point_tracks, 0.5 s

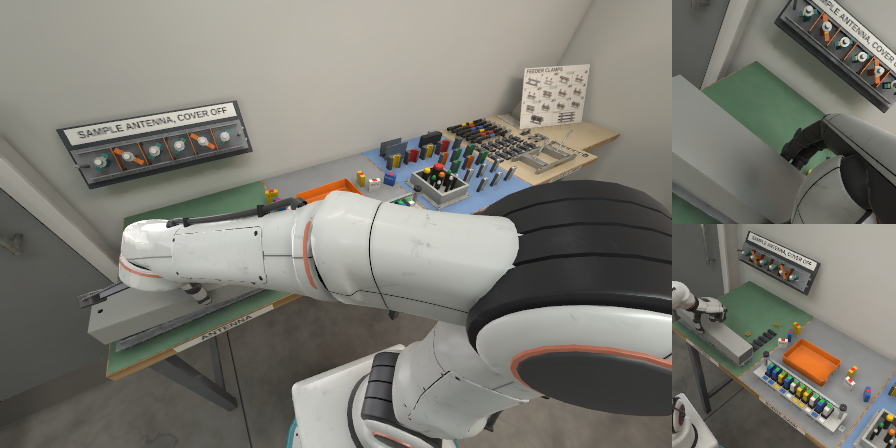R -319 135 593, -2 68 73, -47 -65 60, 78, tips 23 18 177, 34 117 178, 9 117 178, -14 61 79, -31 59 72. Base. Camera 611, 0 -70 -71
0: (180.0, 249.0, 0.506)
1: (205.2, 296.3, 0.564)
2: (199.1, 264.0, 0.623)
3: (0.023, 0.018, 0.177)
4: (0.034, 0.117, 0.178)
5: (0.009, 0.117, 0.178)
6: (-0.014, 0.061, 0.079)
7: (-0.031, 0.059, 0.072)
base: (0.000, 0.000, 0.000)

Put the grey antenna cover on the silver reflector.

0: (178.9, 251.6, 0.513)
1: (206.0, 294.8, 0.576)
2: (200.9, 268.0, 0.627)
3: (0.023, 0.043, 0.174)
4: (0.033, 0.104, 0.177)
5: (0.009, 0.104, 0.175)
6: (-0.014, 0.062, 0.079)
7: (-0.030, 0.059, 0.072)
